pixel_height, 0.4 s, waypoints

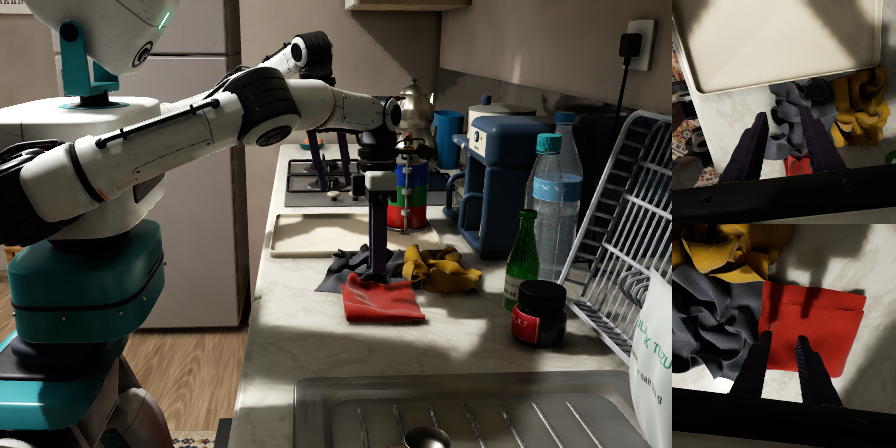R 75 381 1022, 1 100 -9, 6 -9 -99, 31. L 0 275 1199, 18 98 1, 98 -18 5, 39. Base. Camera 446, 0 29 96, 100 0 0

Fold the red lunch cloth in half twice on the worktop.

R379246105507500501506 L334181171 B500500500
